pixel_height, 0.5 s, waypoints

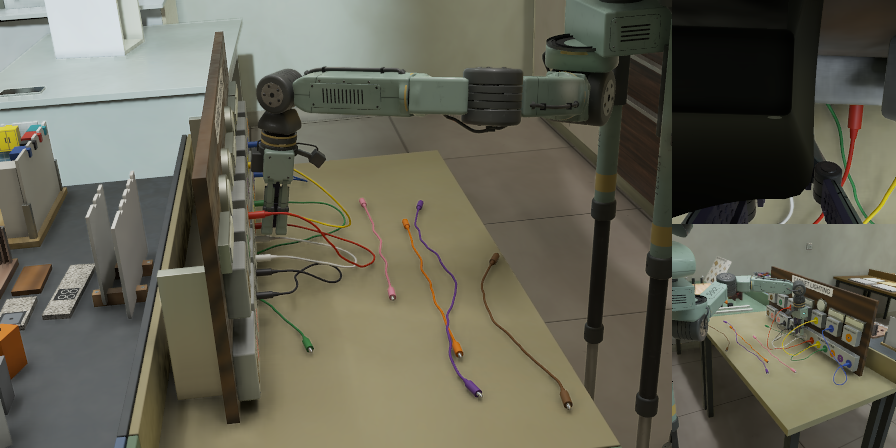R -158 639 1460, -15 99 -1, -12 0 99, 22. Base. Camera 723, -3 41 91, 100 7 0

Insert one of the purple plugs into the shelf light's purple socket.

R303170216501447499500 B500500500
